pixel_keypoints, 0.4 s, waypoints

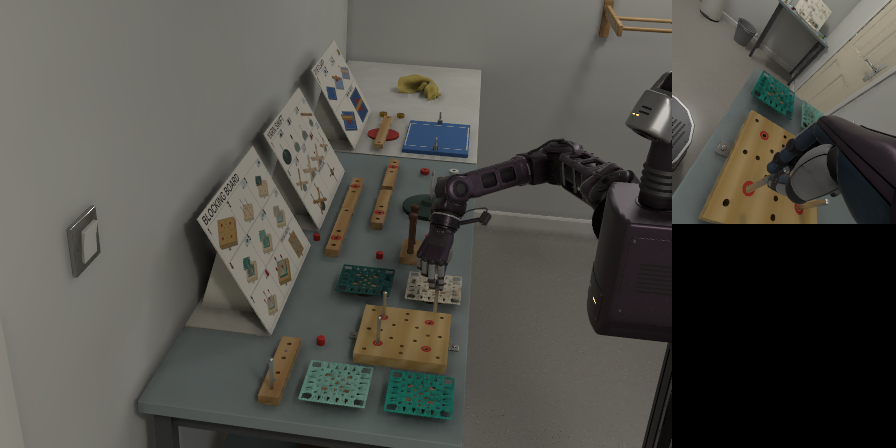R 216 126 1722, -2 89 45, -42 40 -82, 0, tips 13 32 104, 21 42 106, 6 46 105, -9 34 51, -18 33 46. Base. Camera 991, 3 -90 -44

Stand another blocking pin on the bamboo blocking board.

R604513501601585500598592501t500503499i499500500m500497499r501499501l500500501 B500500500
